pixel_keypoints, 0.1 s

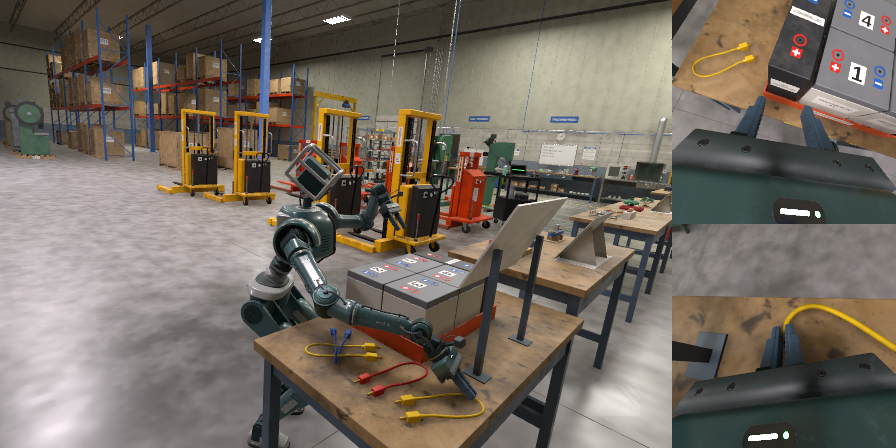R 372 466 1024, 61 77 -21, -50 16 -85, 6. L 304 14 1744, 48 84 -25, -63 13 -76, 50. Base. Camera 665, 7 -97 -22

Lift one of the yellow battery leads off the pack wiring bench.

R604695499634746495632752502 L550471500560505500567502500 B500500500
